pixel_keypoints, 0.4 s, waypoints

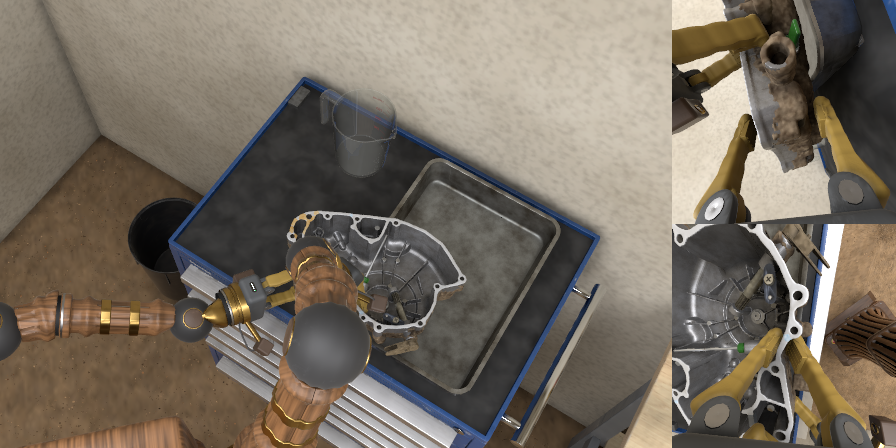R 32 142 1334, 32 43 84, -66 74 -12, 6. L -46 93 1364, 90 -29 33, -15 50 85, 72. Camera 1377, 2 -45 -89

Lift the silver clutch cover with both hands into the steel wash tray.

R494586499522618499514631500 L394621495458603495464568494
